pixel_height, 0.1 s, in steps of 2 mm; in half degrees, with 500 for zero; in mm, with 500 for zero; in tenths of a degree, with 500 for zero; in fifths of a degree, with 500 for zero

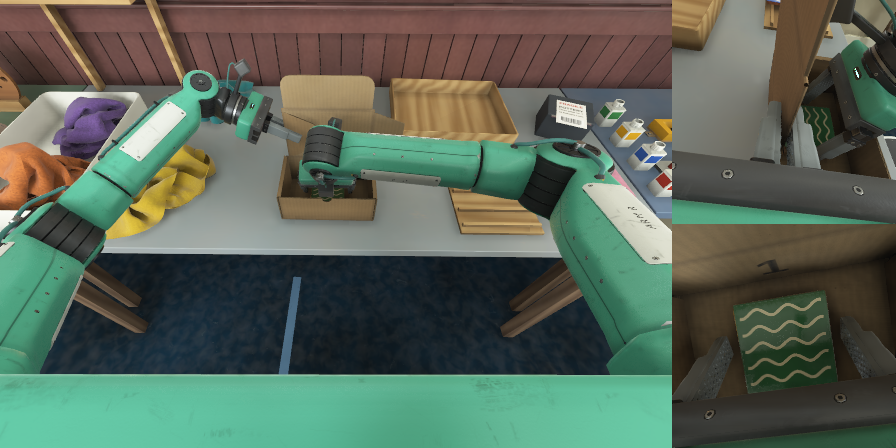R -19 546 503, 0 90 43, 100 0 -2, 96. L -90 438 565, 91 40 -10, -11 -1 -99, 6. Base. Head 0 54. Camera 1342, 0 81 59, 100 0 0

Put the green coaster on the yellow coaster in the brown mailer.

R328184405500500500500 L295134452500500500494 B500500500
